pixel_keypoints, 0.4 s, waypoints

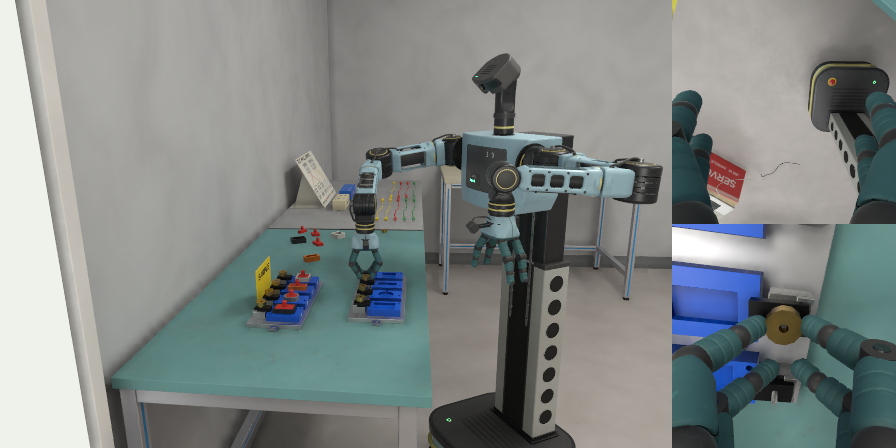R 93 153 1635, 3 97 24, -100 2 3, 21, tips 18 -19 131, 19 19 131, -19 13 129, -19 -12 129. L 384 106 1234, 3 97 25, -37 -22 90, 112, tips 19 66 131, 19 -66 131, -19 -66 131, -19 66 131. Base. Camera 621, -3 -97 -25

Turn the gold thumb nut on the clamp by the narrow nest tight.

R533517493536575487532570500t500507498i500491497m500498499r500501499 L662492500 B500500500
